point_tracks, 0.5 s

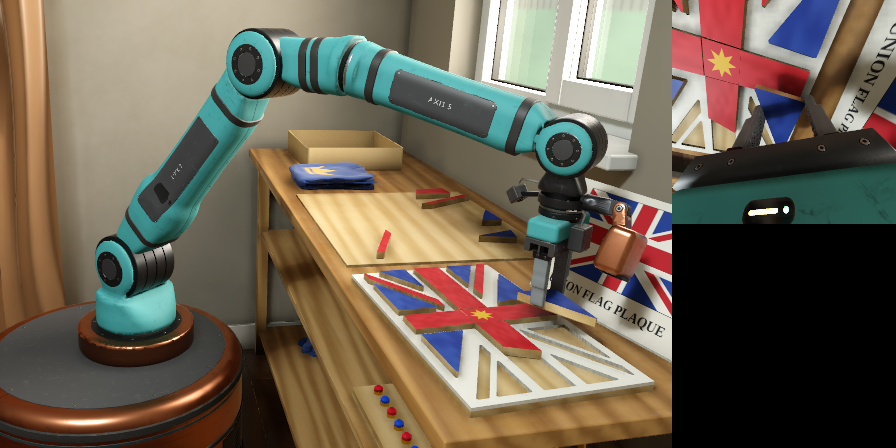R 320 102 1028, -5 95 30, 68 -19 71, 55. Camera 1202, 5 -95 -30
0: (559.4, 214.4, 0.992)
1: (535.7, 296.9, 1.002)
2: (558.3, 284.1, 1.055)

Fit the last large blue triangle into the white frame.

0: (574.0, 231.7, 0.967)
1: (551.1, 315.1, 0.980)
2: (570.3, 302.9, 1.027)
